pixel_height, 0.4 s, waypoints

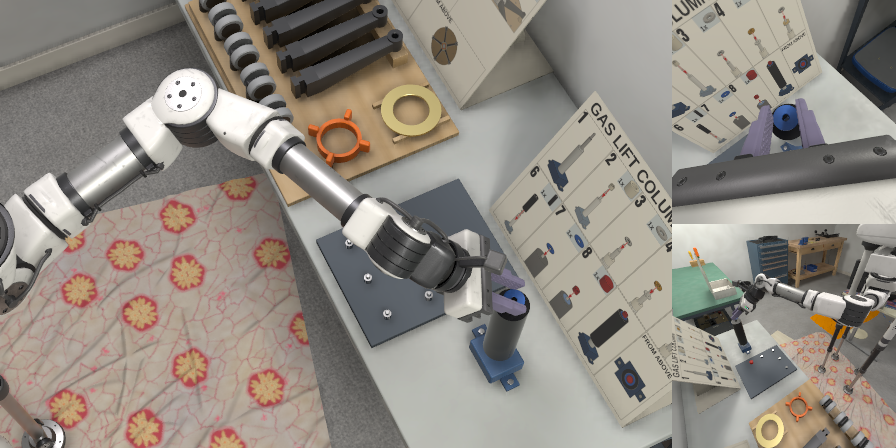R 232 1434 623, 75 67 -2, -3 0 -100, 28. Base. Camera 1682, -1 89 46, 100 1 0

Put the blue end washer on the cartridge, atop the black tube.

R513296243500500500472 B500500500
